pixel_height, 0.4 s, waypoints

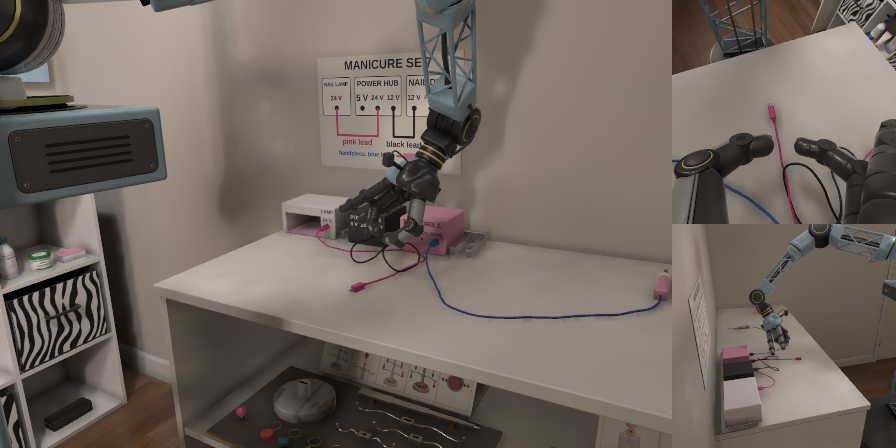R 79 325 1041, -55 81 -18, -46 -12 88, 24, tips 0 -24 158, 30 123 159, 0 23 159, -30 124 157. Base. Camera 420, -1 27 96, 100 4 0

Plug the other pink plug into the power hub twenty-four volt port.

R367262050498465499501t500500500i500503497m500500500r500500500 B500500500
